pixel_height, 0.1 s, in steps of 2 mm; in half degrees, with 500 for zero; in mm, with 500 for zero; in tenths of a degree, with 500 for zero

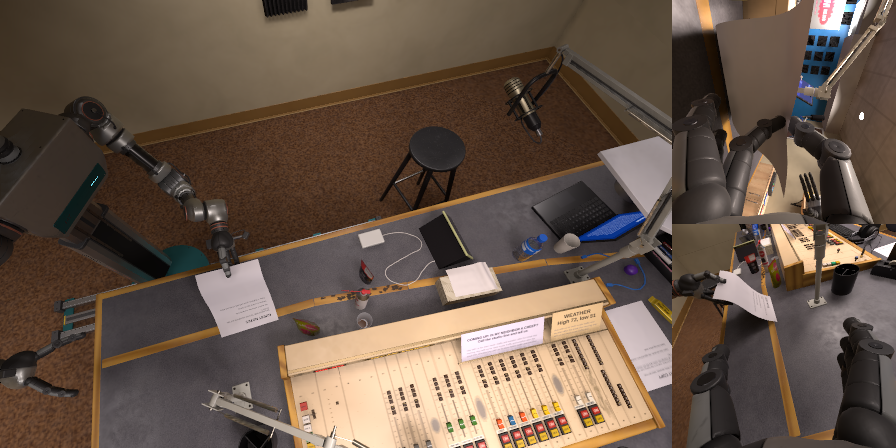R -723 991 58, 87 46 14, 10 12 -99, 126, tips 0 -75 145, 23 74 147, 0 74 147, -23 74 147. L -366 1086 353, 28 21 -94, 6 -98 -20, 0, tips 0 11 146, 23 -77 145, 0 -5 148, -23 -78 145. Base. Camera 2248, 0 90 45, 100 0 0

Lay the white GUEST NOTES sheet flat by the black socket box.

R074363629500500500500 L229264567511500504501t500488494i500499500m500518490 B500500500
